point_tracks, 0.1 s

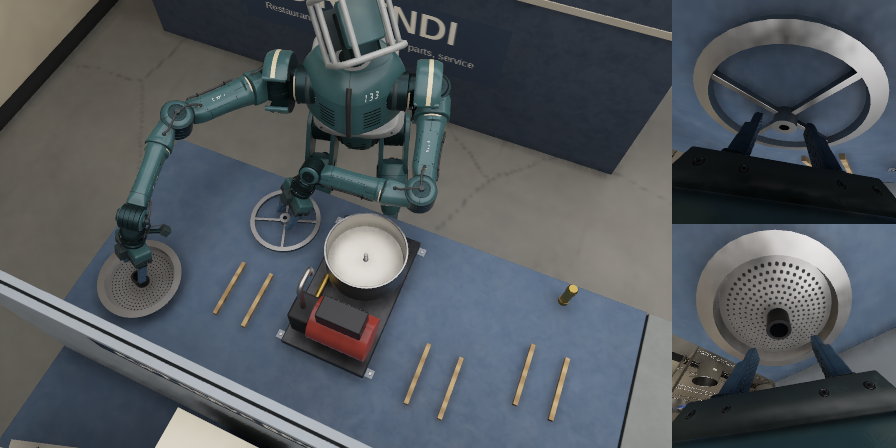R -553 122 1577, -22 66 72, 64 66 -40, 72. L -153 -20 1714, -42 61 67, 41 79 -46, 58. Base. Camera 1509, -4 -48 -88
0: (132.1, 239.4, 1.491)
1: (125.2, 255.8, 1.596)
2: (141.9, 279.0, 1.558)
10: (299.0, 190.4, 1.634)
11: (288.7, 226.8, 1.696)
12: (279.1, 206.3, 1.732)
base: (0.000, 0.000, 0.000)

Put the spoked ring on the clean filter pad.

0: (132.1, 239.4, 1.491)
1: (125.2, 255.8, 1.596)
2: (142.0, 279.0, 1.558)
10: (299.0, 190.4, 1.634)
11: (286.2, 221.5, 1.705)
12: (281.5, 211.5, 1.723)
